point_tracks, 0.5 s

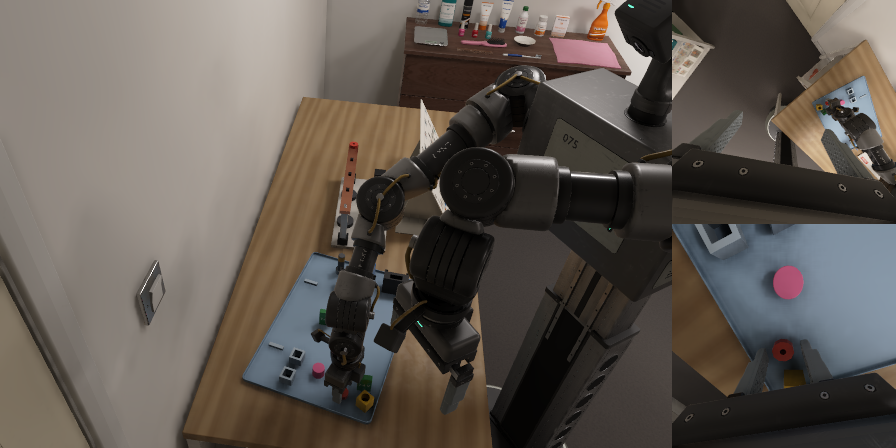R 16 393 1291, -5 75 66, 47 -57 68, 46. L 115 191 723, -5 75 66, -46 -60 65, 110. Base. Camera 1952, 5 -75 -66
0: (344.5, 358.6, 1.212)
1: (335.1, 398.9, 1.269)
2: (347.9, 377.6, 1.313)
10: (437.0, 307.8, 0.644)
11: (395.7, 330.6, 0.766)
12: (450.8, 406.4, 0.681)
base: (0.000, 0.000, 0.000)

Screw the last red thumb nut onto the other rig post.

0: (344.1, 361.0, 1.218)
1: (337.6, 396.3, 1.285)
2: (344.7, 384.4, 1.309)
10: (437.0, 308.0, 0.644)
11: (395.7, 330.7, 0.766)
12: (450.8, 406.6, 0.680)
